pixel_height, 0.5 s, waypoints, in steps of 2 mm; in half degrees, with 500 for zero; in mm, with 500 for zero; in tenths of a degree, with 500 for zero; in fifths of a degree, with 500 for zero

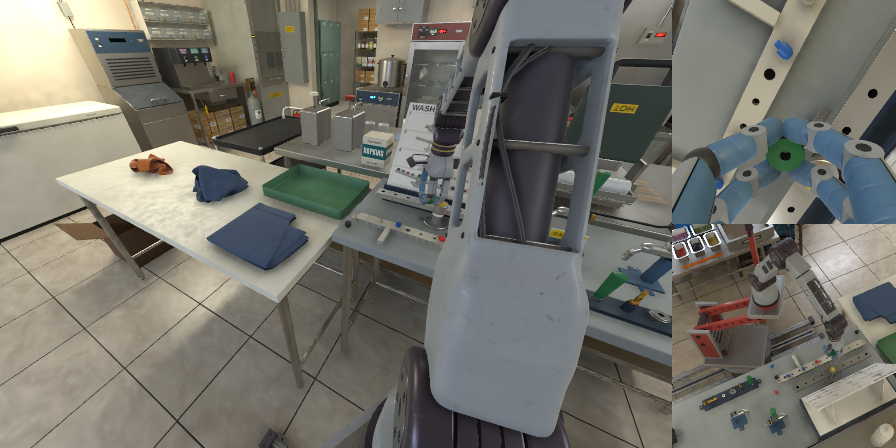R 288 386 642, 1 100 3, -1 -3 100, 0, tips 19 -7 145, 18 6 145, -18 10 146, -18 -10 146. Base. Head -31 37. Camera 1388, 0 60 80, 100 0 0

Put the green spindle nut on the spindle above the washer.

R441190504497424499500t500505498i500494497m500494498r500507497 B500500500
